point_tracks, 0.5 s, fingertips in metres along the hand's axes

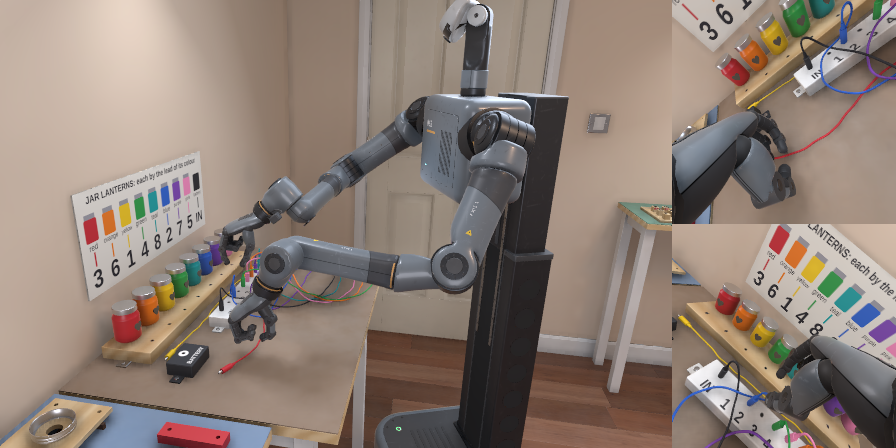R -267 94 1254, -15 95 29, -99 -15 -3, 13, tips 24 25 124, 25 66 125, 6 44 75, -13 40 66. L -177 264 1061, 18 94 28, 98 -14 -16, 6, tips 17 -30 108, 25 -62 109, 6 -44 75, -13 -40 67. Base. Camera 617, 1 -95 -31
0: (238.4, 215.4, 1.219)
1: (240.5, 259.4, 1.255)
2: (228.0, 257.6, 1.254)
3 thumb: (0.024, 0.025, 0.124)
4 index: (0.025, 0.066, 0.125)
5 middle: (0.006, 0.044, 0.075)
6 ring: (-0.013, 0.040, 0.066)
10: (243.2, 292.4, 1.028)
11: (261.5, 340.2, 1.059)
12: (250.3, 341.4, 1.063)
13 thumb: (0.017, -0.030, 0.108)
14 index: (0.025, -0.062, 0.109)
15 middle: (0.006, -0.044, 0.075)
16 ring: (-0.013, -0.040, 0.067)
base: (0.000, 0.000, 0.000)

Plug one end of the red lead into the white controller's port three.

0: (238.3, 215.5, 1.219)
1: (240.5, 259.5, 1.254)
2: (227.9, 257.7, 1.254)
10: (221.4, 300.2, 0.946)
11: (232.7, 352.8, 0.981)
12: (220.8, 351.7, 0.985)
13 thumb: (0.017, -0.031, 0.108)
15 middle: (0.006, -0.044, 0.074)
